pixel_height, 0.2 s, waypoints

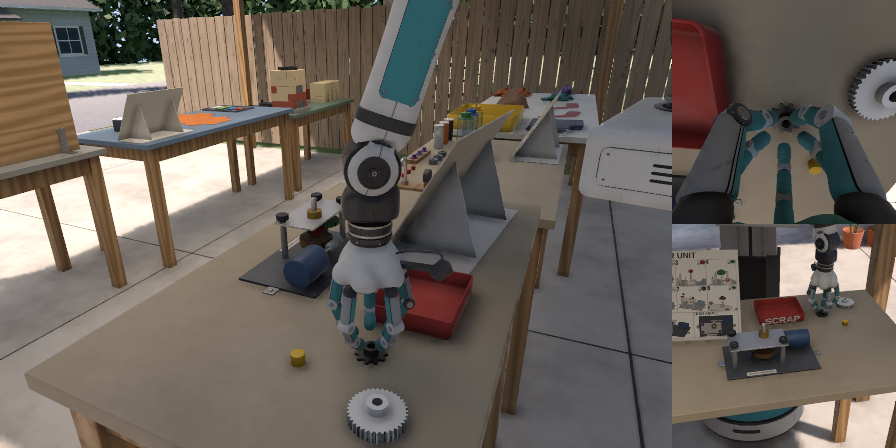R 40 400 567, 0 100 0, -97 0 -26, 35, tips 0 -26 146, 25 -8 147, 15 21 146, -15 21 147, -24 -8 147. Camera 438, -1 37 93, 100 3 0

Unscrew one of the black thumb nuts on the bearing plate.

R361312058500511500501t500500500i500500500m500500500r500500500l500500500
